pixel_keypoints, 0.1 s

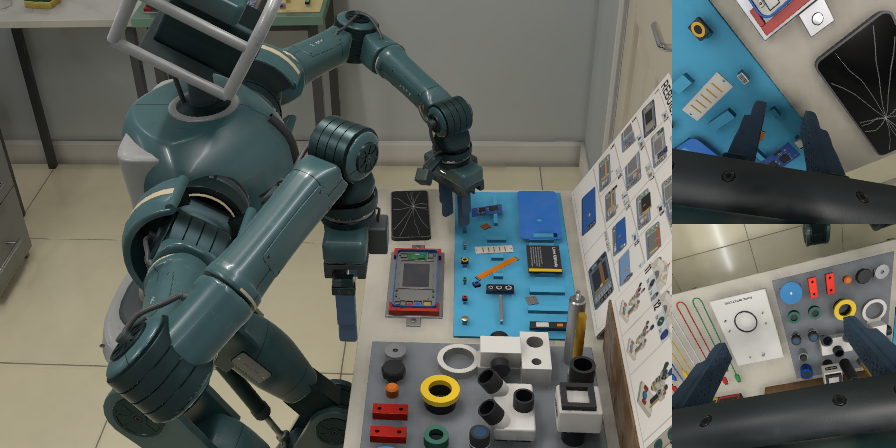R 20 89 1155, 6 82 57, 10 -58 81, 110. L 221 -18 1775, 12 80 59, -57 -43 70, 35. Base. Camera 1061, -6 -82 -57

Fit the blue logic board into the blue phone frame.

R511487500 L625391513623461513636483511 B500500500
